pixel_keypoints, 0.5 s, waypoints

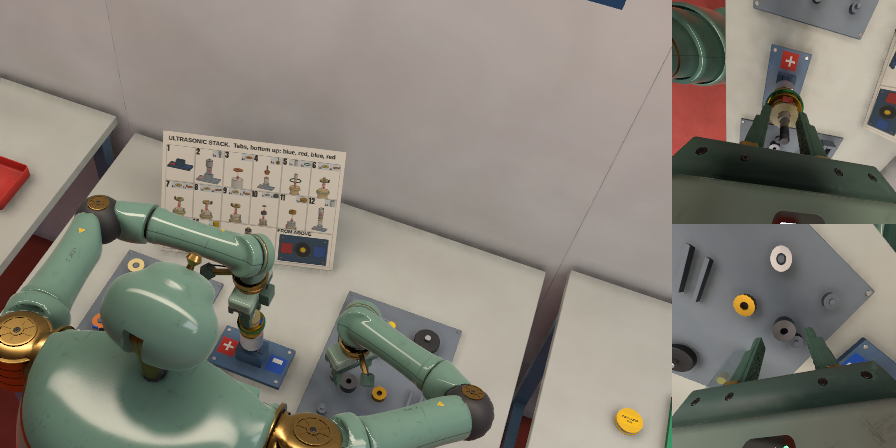R 31 319 1751, -7 61 79, -89 33 -33, 56. L -173 183 1678, -7 60 79, 35 -73 59, 36. Base. Camera 1641, 7 -60 -79

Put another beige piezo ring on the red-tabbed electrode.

R518680500 L414585501422613504408653498 B500500500
